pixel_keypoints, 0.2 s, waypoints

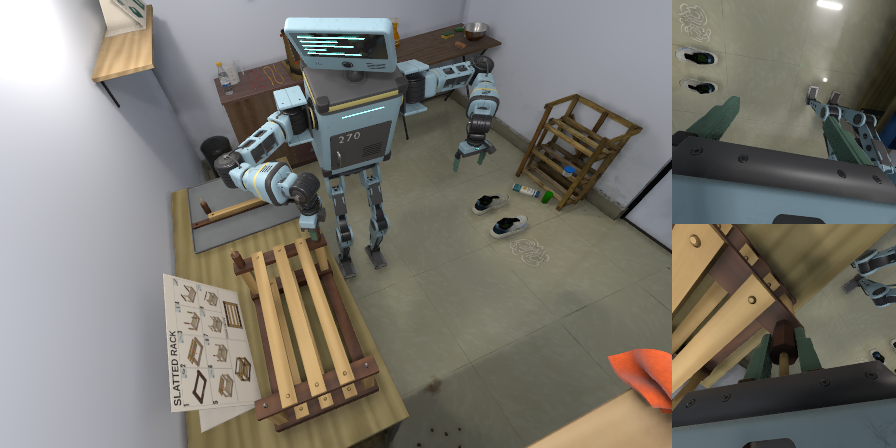R -69 29 1048, 10 63 77, 14 -77 62, 29. L 581 -260 1372, 9 63 77, -95 28 -12, 110. Base. Camera 1084, -9 -63 -77

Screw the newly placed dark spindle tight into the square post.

R473476500477523495480500504 L637377500 B500500500
